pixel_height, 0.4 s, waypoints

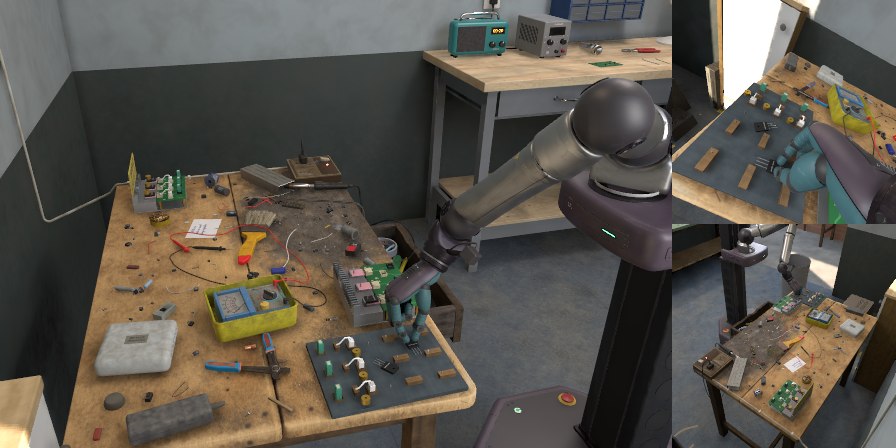R 130 687 883, 6 97 -22, -98 1 -22, 0, tips 15 38 125, 16 55 125, 6 44 67, -10 40 59, -21 40 54. Base. Camera 714, 0 46 89, 100 1 0

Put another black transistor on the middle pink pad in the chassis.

R409330037t500506498i500495498m500501500r500501500l500501499
